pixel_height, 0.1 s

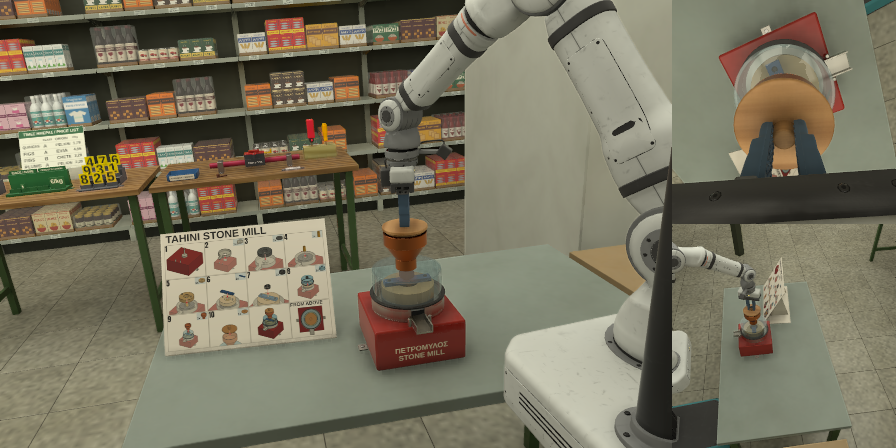R 120 348 1028, 0 100 0, -16 0 -99, 18. Base. Camera 648, -3 32 95, 100 8 0

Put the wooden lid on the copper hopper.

R404221293500500500482
